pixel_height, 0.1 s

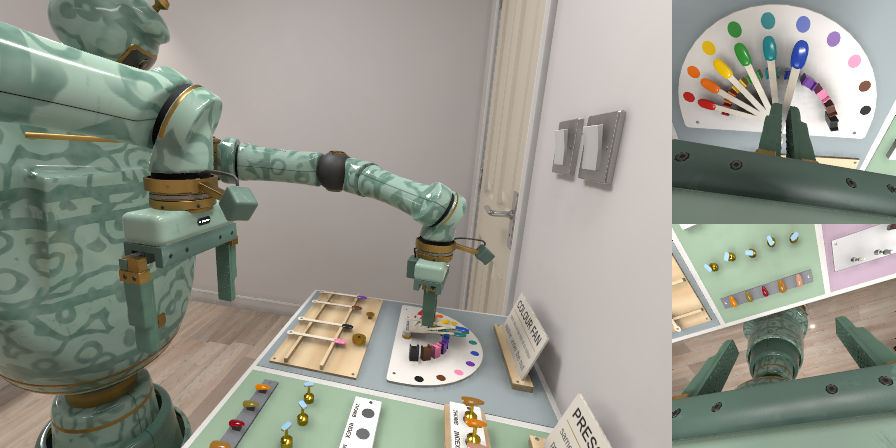R -157 186 353, 0 100 0, -34 0 -94, 110. L 180 315 588, 0 100 0, -41 0 -91, 7. Base. Camera 366, 0 23 97, 100 -2 0

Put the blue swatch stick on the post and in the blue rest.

R192310180 L428318048500500500499 B500500500
